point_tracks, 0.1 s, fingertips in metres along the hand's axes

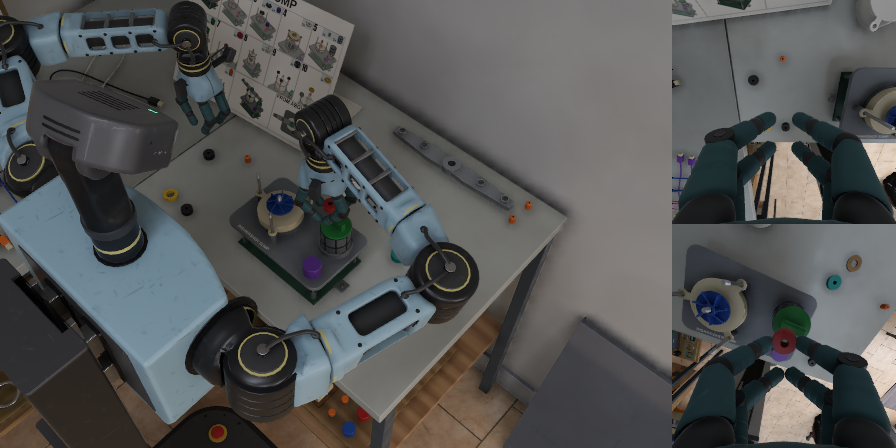R -18 -23 1288, 1 60 80, 94 27 -21, 20, tips 19 -18 130, 19 19 131, -19 9 127, -19 -7 127. L -254 -206 1427, 0 59 81, 73 55 -41, 16, tips 19 16 131, 19 -16 131, -19 -16 131, -19 16 131. Base. Camera 1230, 0 -59 -81
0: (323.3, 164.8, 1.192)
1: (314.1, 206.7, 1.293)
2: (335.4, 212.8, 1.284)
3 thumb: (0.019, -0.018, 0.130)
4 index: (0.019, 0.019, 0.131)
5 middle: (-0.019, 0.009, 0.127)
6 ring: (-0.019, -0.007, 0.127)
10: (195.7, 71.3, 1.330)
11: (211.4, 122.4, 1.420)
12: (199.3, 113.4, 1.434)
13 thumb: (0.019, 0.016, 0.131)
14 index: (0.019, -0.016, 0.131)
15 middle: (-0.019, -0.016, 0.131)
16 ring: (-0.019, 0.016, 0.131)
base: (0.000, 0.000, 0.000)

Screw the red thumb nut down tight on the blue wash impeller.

0: (288.9, 148.7, 1.215)
1: (285.7, 192.1, 1.314)
2: (299.3, 195.1, 1.309)
3 thumb: (0.019, -0.011, 0.129)
4 index: (0.019, 0.009, 0.127)
5 middle: (-0.019, 0.008, 0.127)
6 ring: (-0.019, -0.008, 0.127)
10: (195.6, 71.3, 1.330)
11: (211.4, 122.4, 1.420)
12: (199.3, 113.4, 1.434)
15 middle: (-0.019, -0.017, 0.131)
16 ring: (-0.019, 0.017, 0.131)
